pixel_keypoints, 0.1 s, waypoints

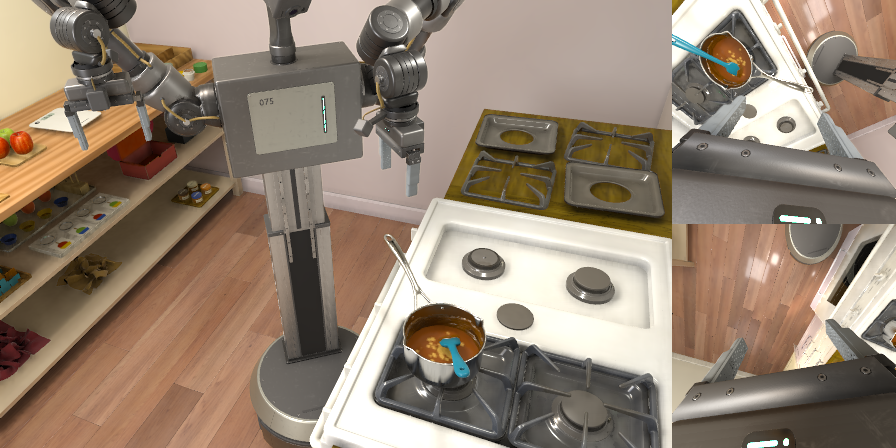R -431 -168 1067, 6 80 59, 97 -18 15, 110. L 123 -95 1076, 5 80 60, -37 -54 76, 101. Base. Camera 1988, -5 -80 -60

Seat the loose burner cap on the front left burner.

R261283500 L588370517568431511605470519 B500500500
